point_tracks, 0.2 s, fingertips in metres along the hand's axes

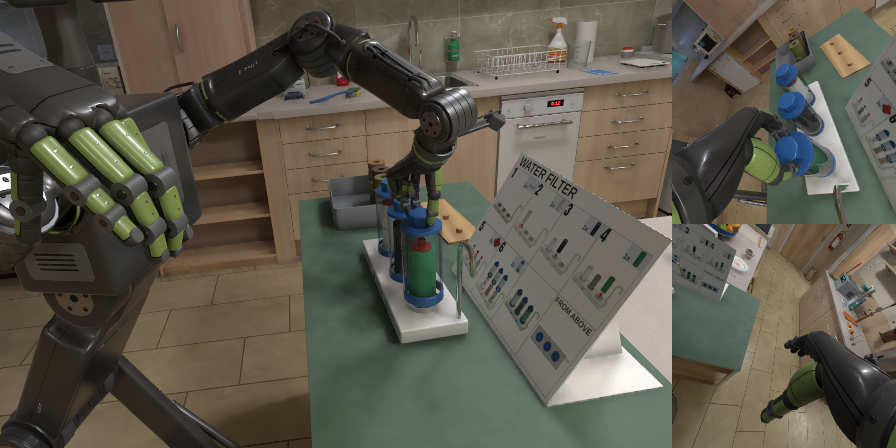R -166 4 342, 8 90 42, 98 1 -21, 96, tips 15 -12 123, 21 106 124, 4 106 125, -13 107 122, -28 104 102. L 153 -19 878, 9 91 41, 39 35 -85, 39, tips 15 -19 124, 23 -73 125, 6 -73 125, -10 -42 56, -22 -42 51. Base. Camera 595, -9 -90 -42
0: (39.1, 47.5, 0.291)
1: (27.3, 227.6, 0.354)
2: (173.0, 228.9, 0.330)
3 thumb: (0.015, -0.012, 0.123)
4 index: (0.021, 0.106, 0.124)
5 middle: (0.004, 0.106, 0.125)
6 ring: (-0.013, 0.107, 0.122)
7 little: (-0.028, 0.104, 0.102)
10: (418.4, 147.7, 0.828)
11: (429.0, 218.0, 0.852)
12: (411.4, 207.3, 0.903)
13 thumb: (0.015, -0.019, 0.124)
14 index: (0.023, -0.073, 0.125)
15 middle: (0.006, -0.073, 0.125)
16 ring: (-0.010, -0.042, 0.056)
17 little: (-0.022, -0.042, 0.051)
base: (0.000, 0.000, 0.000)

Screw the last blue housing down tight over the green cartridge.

0: (38.9, 47.4, 0.291)
1: (27.0, 227.6, 0.354)
2: (172.7, 228.8, 0.330)
10: (418.4, 147.2, 0.828)
11: (426.6, 216.1, 0.858)
12: (413.5, 208.1, 0.896)
13 thumb: (0.019, -0.051, 0.114)
14 index: (0.022, -0.057, 0.121)
15 middle: (0.006, -0.058, 0.120)
17 little: (-0.021, -0.041, 0.052)
